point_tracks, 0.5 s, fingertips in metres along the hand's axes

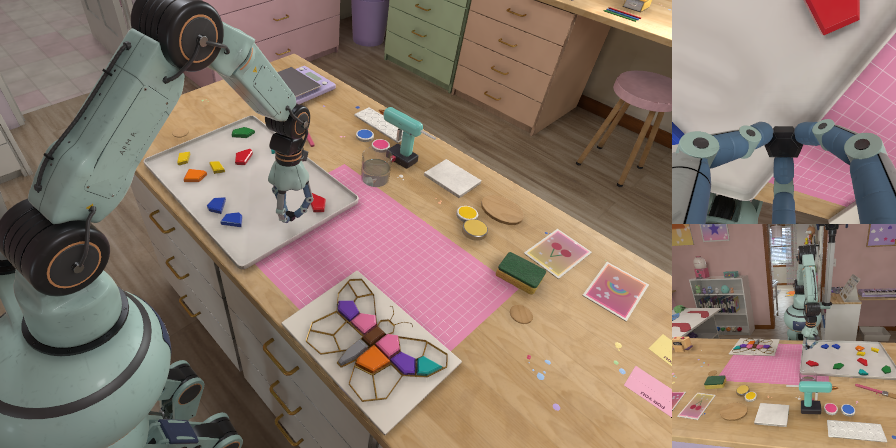R -115 -27 1187, -5 79 61, 66 49 -58, 22, tips 0 -19 146, 16 10 146, -17 10 146. Base. Camera 891, 2 -70 -71
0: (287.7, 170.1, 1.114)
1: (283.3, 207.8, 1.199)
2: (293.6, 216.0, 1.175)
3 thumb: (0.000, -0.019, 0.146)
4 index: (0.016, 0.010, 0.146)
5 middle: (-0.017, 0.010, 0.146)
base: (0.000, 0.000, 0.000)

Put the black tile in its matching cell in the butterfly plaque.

0: (328.3, 201.3, 1.044)
1: (321.1, 242.6, 1.120)
2: (326.9, 249.2, 1.100)
3 thumb: (0.000, -0.012, 0.143)
4 index: (0.007, 0.004, 0.141)
5 middle: (-0.008, 0.004, 0.142)
